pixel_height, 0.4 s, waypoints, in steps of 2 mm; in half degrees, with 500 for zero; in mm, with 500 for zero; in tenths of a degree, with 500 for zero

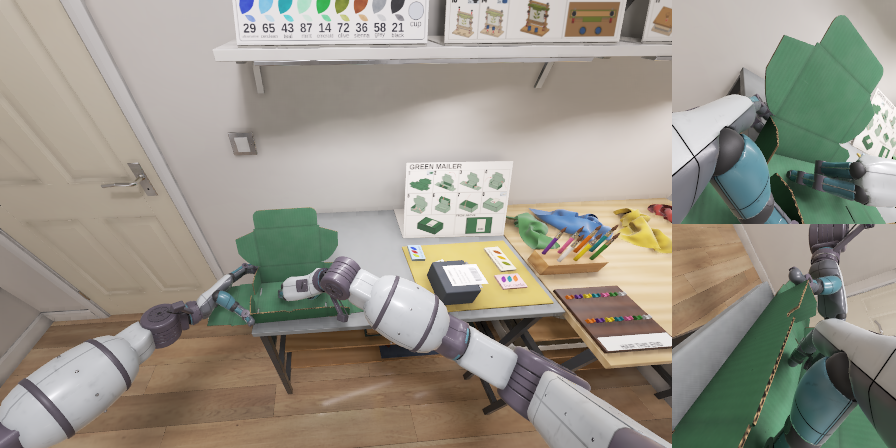R -118 707 450, -8 84 53, -99 -3 -11, 79, tips 19 -11 151, 22 124 154, 9 54 93. L -242 676 420, 93 35 7, 8 -2 -100, 119, tips 20 35 138, 30 -157 133, 6 -149 142. Base. Camera 1524, 0 67 74, 100 0 0

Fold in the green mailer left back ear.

R301291401499501497485t506502501i504489503m500500500 L258292423500499500500t501496503i500501502m500503501
